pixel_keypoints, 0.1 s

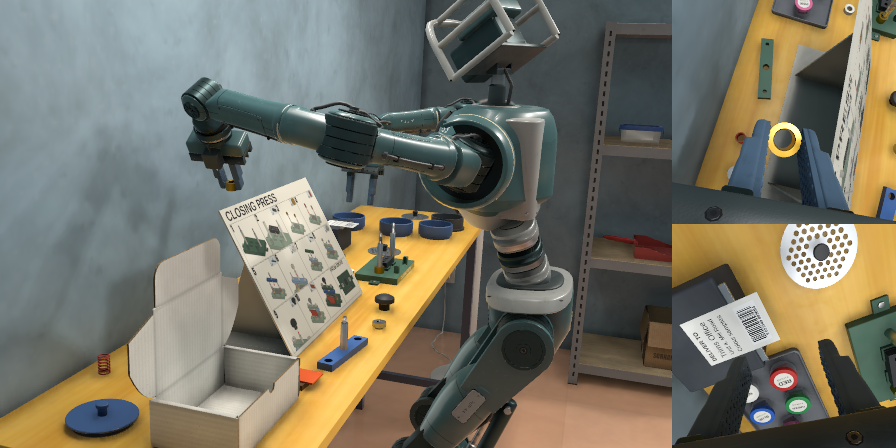R 67 -69 2055, -10 99 9, 87 13 -47, 54. L -208 -84 1461, 13 66 74, 96 10 -26, 23. Base. Camera 544, 3 -97 -22

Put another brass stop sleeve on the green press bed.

R527398500 L402356527421424527412422523 B500500500
